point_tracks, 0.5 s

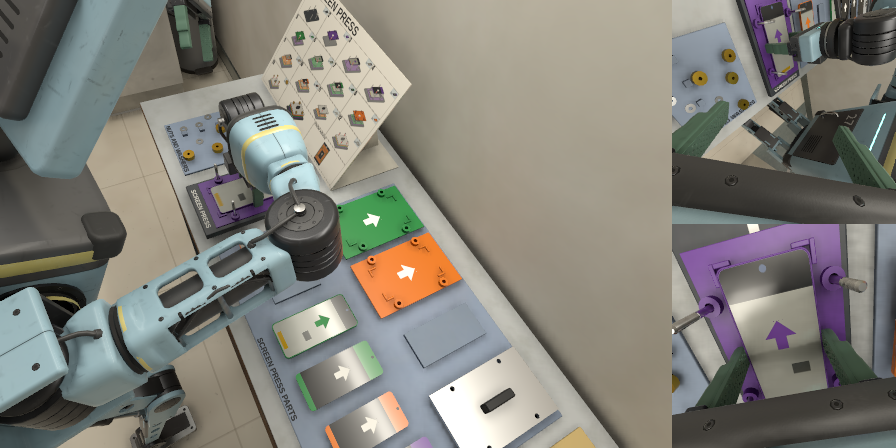R -187 -81 937, -11 54 83, 46 77 -44, 76. L -283 -358 872, 9 98 16, -6 17 -98, 110. Base. Camera 1631, 10 -54 -83
0: (245.9, 148.5, 0.837)
1: (241.6, 170.5, 0.958)
2: (258.0, 202.4, 0.916)
10: (188.1, -15.0, 0.853)
11: (183.6, 40.0, 0.808)
12: (207.6, 55.0, 0.936)
base: (0.000, 0.000, 0.000)

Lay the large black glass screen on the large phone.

0: (245.8, 146.6, 0.832)
1: (240.4, 166.9, 0.956)
2: (259.0, 203.0, 0.908)
10: (188.1, -15.0, 0.852)
11: (183.6, 40.0, 0.808)
12: (207.5, 55.0, 0.936)
